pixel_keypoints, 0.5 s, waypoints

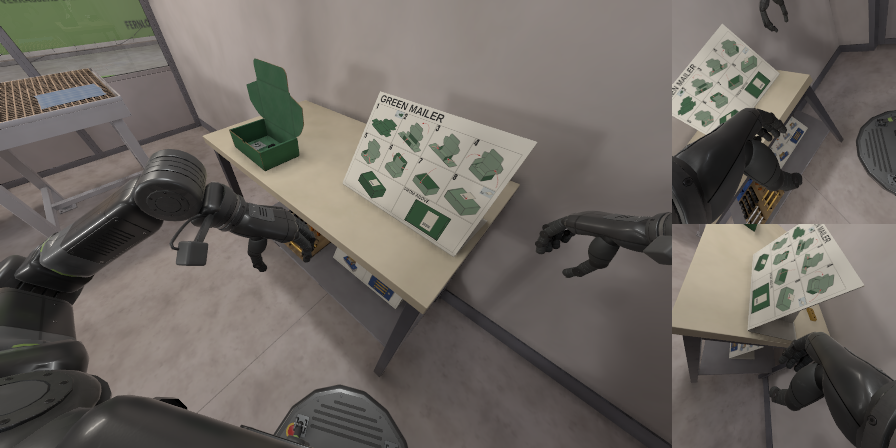R 419 66 443, 1 68 73, -25 -71 66, 39, tips 15 20 124, 21 73 126, 4 74 125, -13 74 121, -27 76 109. L -99 70 451, 2 69 72, -95 24 -20, 69, tips 15 -5 124, 21 -88 125, 4 -89 126, -12 -89 122, -27 -91 109. Base. Head 13 45. Camera 1384, -1 -68 -73

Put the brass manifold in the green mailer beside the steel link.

R771483499731568504706534495t500500500m500500500r500500500l500500500 L433487501426561502468545499t500501500i500500500m500500500r500500500l500500500 B496394564
